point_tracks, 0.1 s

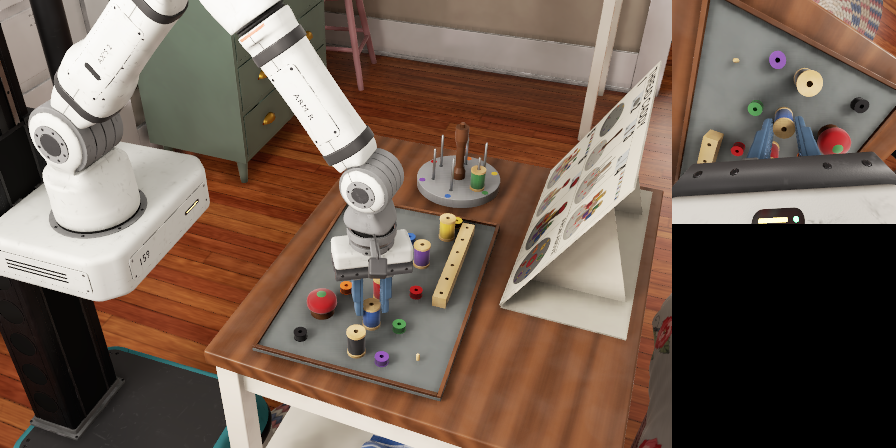R 54 122 1117, 3 80 60, -99 10 -10, 27. Base. Camera 1595, -3 -80 -60
0: (370.9, 241.1, 1.045)
1: (386.0, 301.8, 1.119)
2: (355.3, 305.4, 1.115)
base: (0.000, 0.000, 0.000)

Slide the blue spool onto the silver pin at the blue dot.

0: (371.7, 232.8, 1.039)
1: (385.0, 294.7, 1.113)
2: (358.2, 297.9, 1.109)
